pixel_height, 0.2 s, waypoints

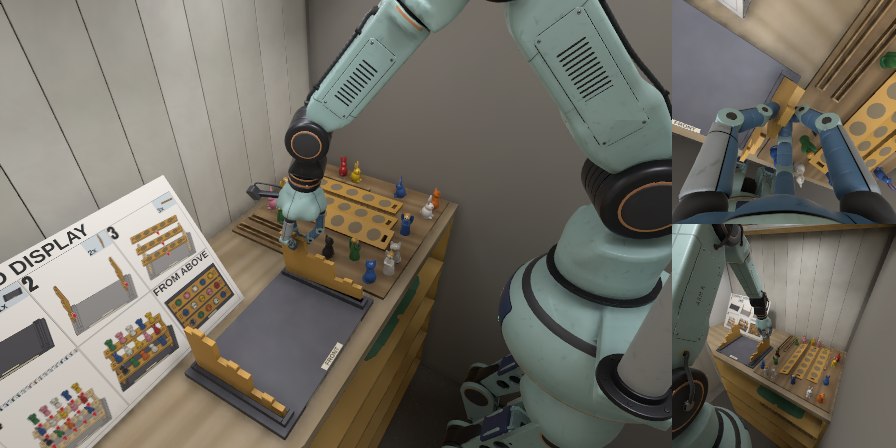R -83 524 607, -16 98 8, 48 1 88, 3, tips 0 -14 146, 4 5 145, -6 5 144. Base. Camera 643, 0 62 78, 100 0 0

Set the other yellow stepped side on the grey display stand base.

R297240116501500502519t500525485i474482476m524484479 B500500500
